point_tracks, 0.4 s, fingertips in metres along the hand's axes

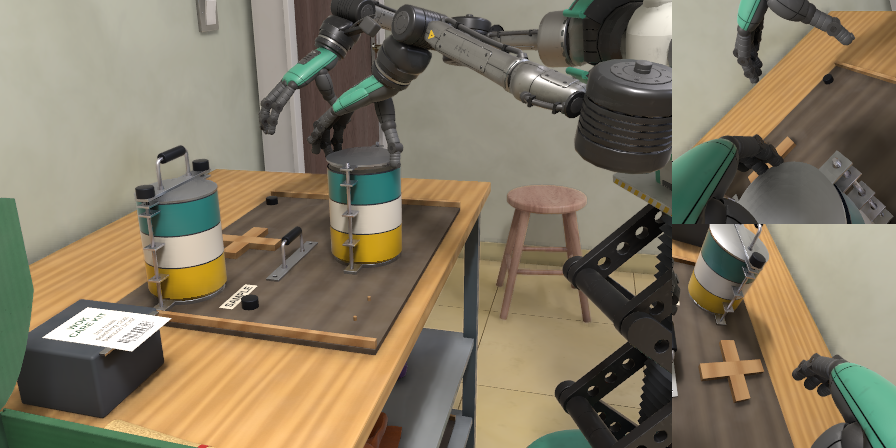R -49 -172 1226, 5 94 32, -91 18 -38, 96, tips 15 -26 115, 22 119 115, 4 120 116, -13 121 113, -28 116 93. L 46 -106 1064, 5 93 38, 82 18 -54, 96, tips -4 15 117, 23 -105 121, 4 -108 122, -13 -121 112, -29 -117 92. Base. Camera 1241, -5 -94 -33
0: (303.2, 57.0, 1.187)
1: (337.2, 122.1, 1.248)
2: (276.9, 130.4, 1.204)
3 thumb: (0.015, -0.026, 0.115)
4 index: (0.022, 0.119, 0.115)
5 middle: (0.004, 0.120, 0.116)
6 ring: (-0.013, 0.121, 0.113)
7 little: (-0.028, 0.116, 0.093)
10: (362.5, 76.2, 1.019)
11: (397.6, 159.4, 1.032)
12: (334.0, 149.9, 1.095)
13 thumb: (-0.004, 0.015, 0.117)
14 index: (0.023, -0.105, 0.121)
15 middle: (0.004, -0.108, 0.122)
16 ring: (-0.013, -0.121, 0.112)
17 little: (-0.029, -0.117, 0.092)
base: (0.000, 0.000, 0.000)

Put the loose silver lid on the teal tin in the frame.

0: (303.2, 57.0, 1.187)
1: (337.2, 122.1, 1.248)
2: (276.9, 130.4, 1.203)
7 little: (-0.028, 0.118, 0.092)
10: (362.9, 82.9, 1.021)
11: (397.0, 165.5, 1.037)
12: (335.7, 155.6, 1.098)
13 thumb: (-0.003, 0.008, 0.120)
14 index: (0.022, -0.100, 0.122)
15 middle: (0.004, -0.104, 0.122)
17 little: (-0.028, -0.117, 0.093)
